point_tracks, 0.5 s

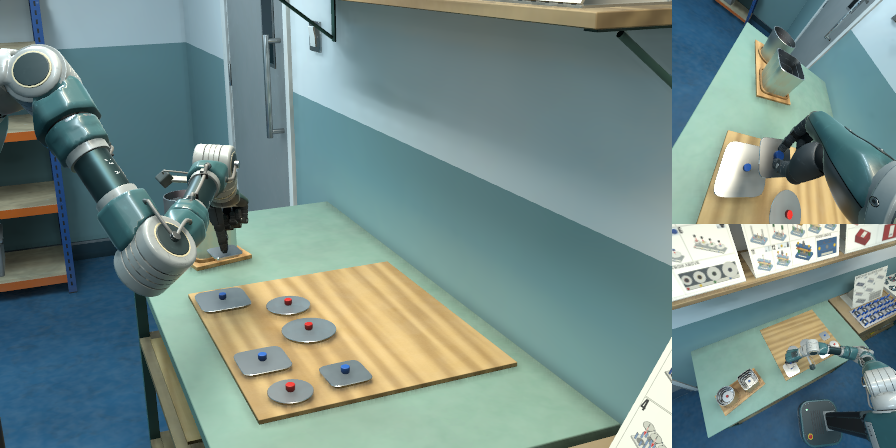R -229 40 1659, 7 95 31, -4 -31 95, 4, tips 15 32 124, 16 58 125, 7 45 63, -10 43 56, -22 42 51. Base. Camera 1510, -2 -95 -32
0: (216.5, 186.5, 1.621)
1: (222.9, 244.6, 1.648)
2: (224.0, 240.7, 1.670)
3: (0.015, 0.032, 0.124)
4: (0.016, 0.058, 0.125)
5: (0.007, 0.045, 0.063)
6: (-0.010, 0.043, 0.056)
7: (-0.022, 0.042, 0.051)
base: (0.000, 0.000, 0.000)

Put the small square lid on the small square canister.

0: (208.2, 164.7, 1.729)
1: (214.7, 219.3, 1.757)
2: (215.2, 216.4, 1.776)
3: (0.016, 0.045, 0.121)
4: (0.018, 0.046, 0.121)
5: (0.007, 0.044, 0.063)
7: (-0.021, 0.042, 0.051)
